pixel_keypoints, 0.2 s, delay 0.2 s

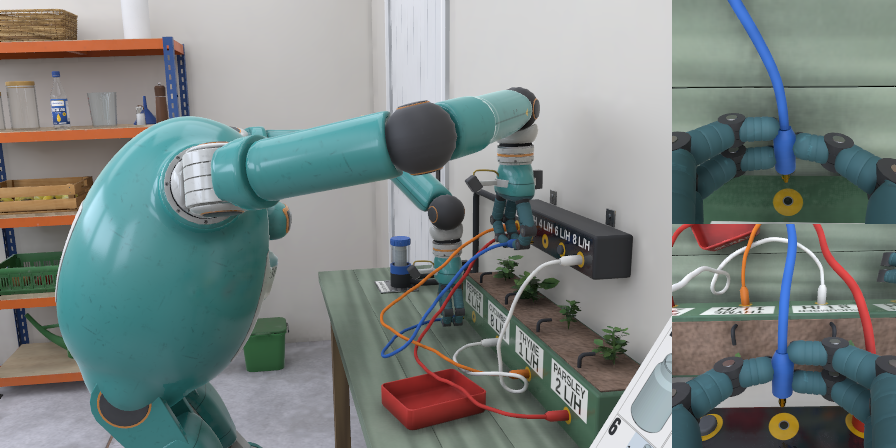R 304 42 1083, 5 98 20, -14 -19 97, 7, tips 0 -14 128, 12 10 129, -12 11 129. L 234 207 1320, 5 98 18, -4 -18 98, 7, tips 0 13 128, 12 -11 129, -12 -11 129. Base. Camera 497, -3 -98 -20

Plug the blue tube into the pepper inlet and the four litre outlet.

R678431500679537503675534497t500512492i500489494m500490495 L610563500610644497612649503t500487492i500511495m500512494 B500500500
